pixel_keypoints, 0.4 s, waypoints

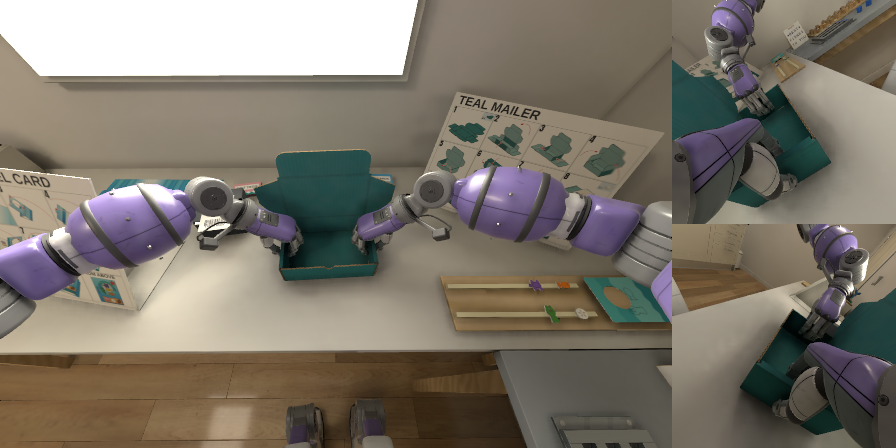R 86 65 571, 0 60 80, -100 3 -3, 6, tips 15 34 125, 21 55 125, 4 56 124, -12 56 120. L -126 69 562, 0 59 81, -100 8 -6, 7, tips 19 -36 124, 20 -57 125, 4 -58 125, -12 -58 122. Base. Camera 1329, 0 -59 -80

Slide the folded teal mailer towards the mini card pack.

R540494500540536501525537500t500494500i500508500m500507500r500508500 L439498502442541501456539502t499507500i500493500m500493500r500493500 B500500500
